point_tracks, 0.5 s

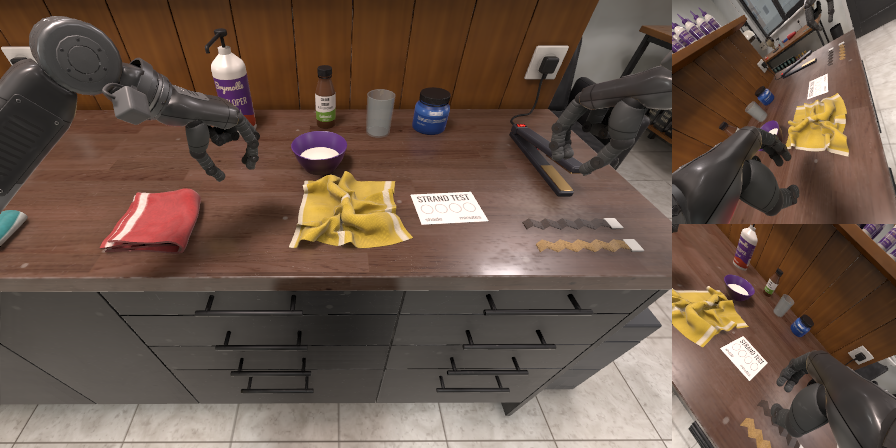R 339 -91 450, 0 72 70, -31 -66 68, 24, tips 15 29 123, 23 69 125, 6 68 124, -10 41 65, -21 39 59. L -163 -92 509, 9 66 75, -80 50 -34, 34, tips 15 -22 124, 24 -71 125, 6 -71 125, -10 -40 66, -21 -39 60. Base. Head 0 39. Camera 1333, 0 -72 -70
0: (630.5, 67.9, 0.366)
1: (589.5, 166.5, 0.435)
2: (563.3, 150.1, 0.465)
3: (0.015, 0.029, 0.123)
4: (0.023, 0.069, 0.125)
5: (0.006, 0.068, 0.124)
6: (-0.010, 0.041, 0.065)
7: (-0.021, 0.039, 0.059)
10: (202.5, 92.5, 0.419)
11: (216.9, 172.7, 0.500)
12: (247.6, 158.0, 0.518)
13: (0.015, -0.022, 0.124)
14: (0.024, -0.071, 0.125)
15: (0.006, -0.071, 0.125)
16: (-0.010, -0.040, 0.066)
17: (-0.021, -0.039, 0.060)
base: (0.000, 0.000, 0.000)
head: (-0.002, 0.681)

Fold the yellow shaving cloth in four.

0: (542.8, 91.8, 0.394)
1: (517.0, 180.5, 0.463)
2: (496.9, 164.5, 0.492)
3: (0.015, 0.026, 0.124)
4: (0.024, 0.067, 0.125)
5: (0.006, 0.068, 0.125)
6: (-0.010, 0.040, 0.066)
7: (-0.021, 0.039, 0.060)
10: (225.6, 113.5, 0.422)
11: (240.9, 188.9, 0.505)
12: (266.2, 169.4, 0.527)
14: (0.024, -0.072, 0.125)
